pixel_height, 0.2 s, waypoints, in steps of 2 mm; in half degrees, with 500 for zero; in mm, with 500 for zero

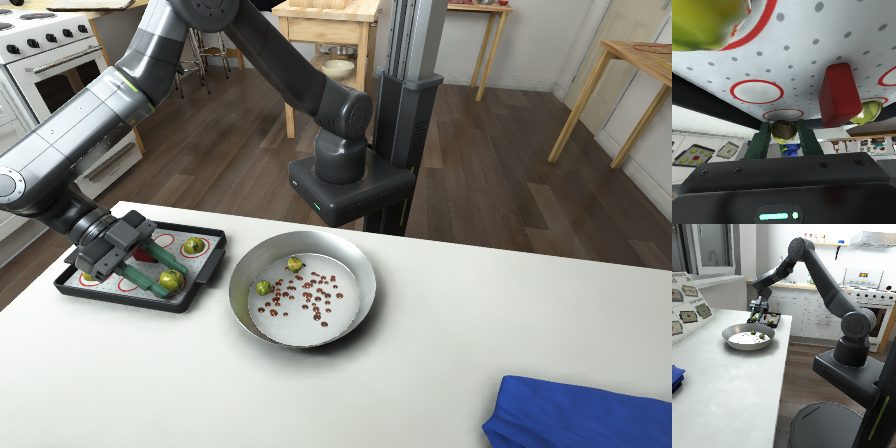R -265 445 354, 75 62 -23, 29 0 96, 38. Camera 1280, 2 66 75, 100 -3 0

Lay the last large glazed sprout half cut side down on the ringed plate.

R170280416500500500510
